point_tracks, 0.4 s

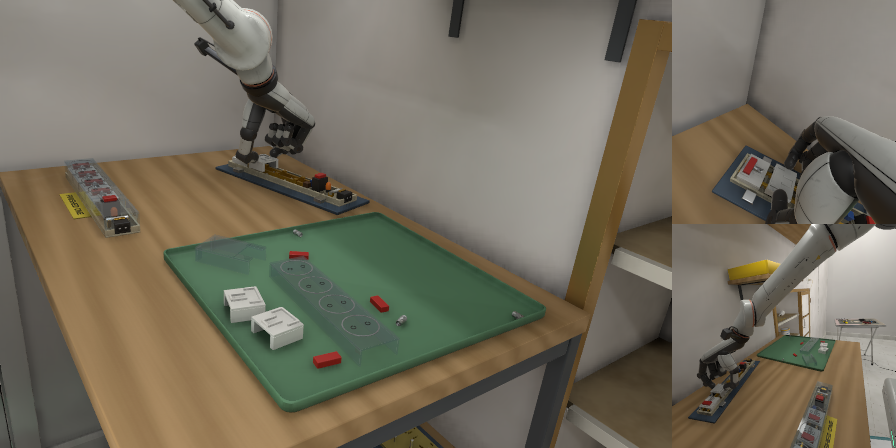R -146 -127 1139, -26 83 50, 63 -24 74, 21, tips 24 38 156, 24 96 157, 9 64 89, -15 62 80, -31 59 72. Camera 365, 8 -92 -38
0: (275.0, 104.8, 1.079)
1: (255.2, 161.7, 1.124)
2: (269.8, 158.5, 1.154)
3: (0.024, 0.038, 0.156)
4: (0.024, 0.096, 0.157)
5: (0.009, 0.064, 0.089)
6: (-0.015, 0.062, 0.080)
7: (-0.031, 0.059, 0.072)

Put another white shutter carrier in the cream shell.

0: (274.8, 107.5, 1.081)
1: (257.8, 163.7, 1.131)
2: (267.1, 161.6, 1.150)
3: (0.025, 0.052, 0.150)
4: (0.026, 0.081, 0.151)
6: (-0.015, 0.061, 0.080)
